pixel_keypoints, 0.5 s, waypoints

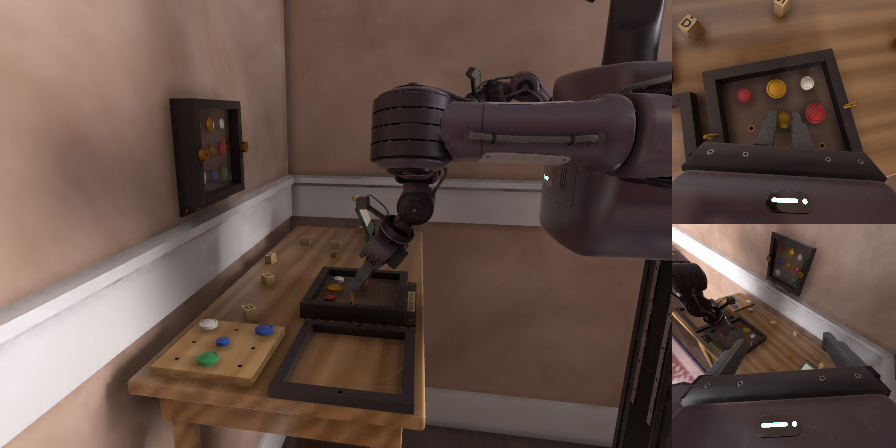R 235 -245 1101, -87 43 -24, -45 -51 73, 110. L 50 118 914, -48 75 45, 46 -22 86, 20. Base. Camera 383, 0 -97 -25

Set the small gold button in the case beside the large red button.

R629328500 L554524502525584493521589512 B500500500
